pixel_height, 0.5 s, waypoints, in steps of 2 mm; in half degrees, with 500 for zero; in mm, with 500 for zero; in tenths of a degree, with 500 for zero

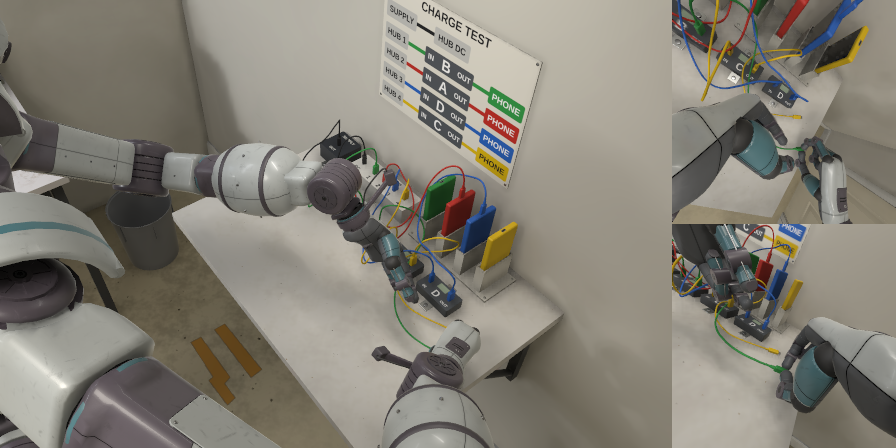R 215 1046 626, 6 96 27, 65 -25 72, 0, tips 24 46 133, 27 69 135, 9 54 81. L 138 950 713, 42 36 -83, -27 -83 -50, 11, tips 21 -36 154, 23 -80 155, 9 -54 93. Base. Camera 1882, 0 73 69, 100 0 0

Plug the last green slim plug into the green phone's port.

R442353430537500492501t501506497i502492496m500502497 L417314452500500500501t500500500i500500500m500500500 B500500500
